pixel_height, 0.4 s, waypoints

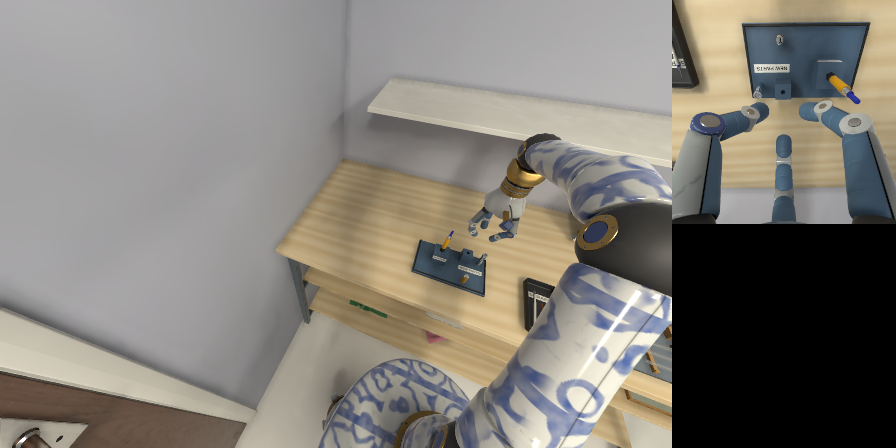R 420 526 443, 0 100 0, -59 0 81, 36, tips 0 -26 147, 23 13 147, -23 13 147. Base. Camera 695, 0 74 67, 100 0 0

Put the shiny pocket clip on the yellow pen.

R492243120500500500501t500500500i501500500m500500500 B500500500
